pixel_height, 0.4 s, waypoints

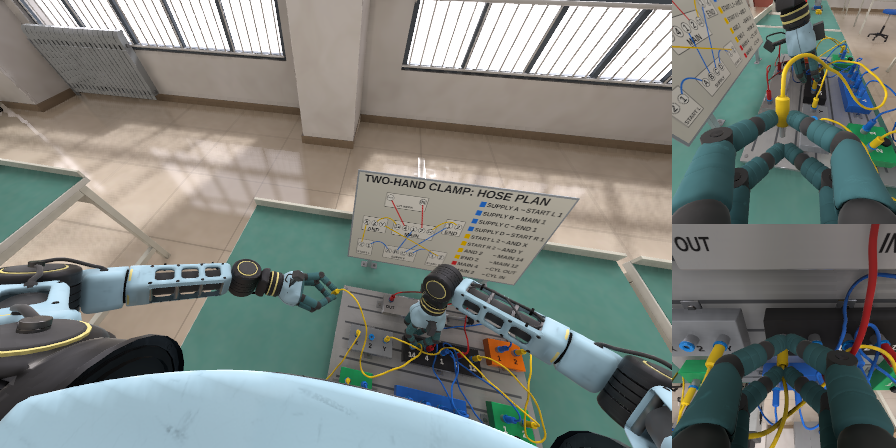R 229 697 117, -7 93 -35, 98 0 -19, 0, tips 19 -3 130, 19 7 132, -19 6 131, -19 -7 132. L -20 602 203, 90 44 -4, -5 0 -100, 5, tips 19 9 130, 19 -12 131, -19 -4 130, -19 6 130. Base. Camera 780, 0 81 59, 100 0 0

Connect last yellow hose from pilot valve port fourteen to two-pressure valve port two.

R416336082500500500514t500488501i500508500m500512501r500491499 L328294178500500500495t500485493i499529483m500525484r500475485 B500500500
